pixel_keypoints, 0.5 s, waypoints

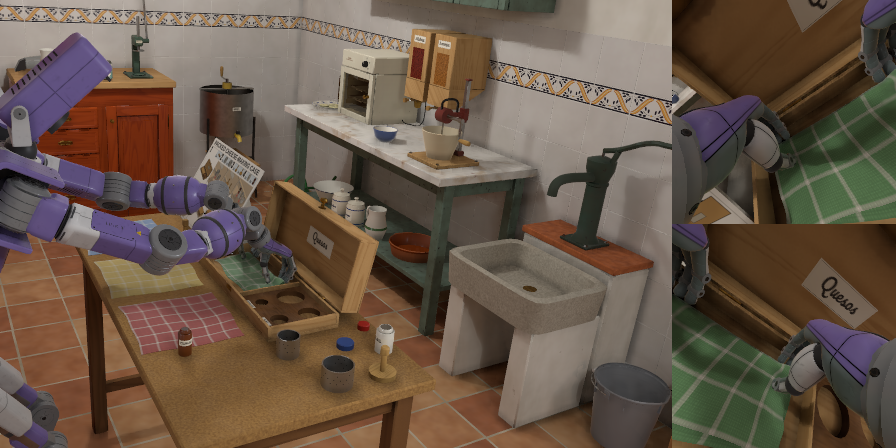R -174 152 1956, -7 93 35, 86 -12 50, 26, tips 15 26 125, 21 67 125, 4 66 125, -13 68 122. L -262 91 2096, -7 93 36, -86 13 -50, 27, tips 15 -26 125, 21 -68 125, 4 -69 125, -13 -68 122. Base. Camera 877, 8 -93 -35

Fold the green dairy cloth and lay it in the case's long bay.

R441514498430574497448570500t500500500i500500500m500508501r500500500 L416483498406540497423536499t500500500i500500500m501499500r500500501 B500500500
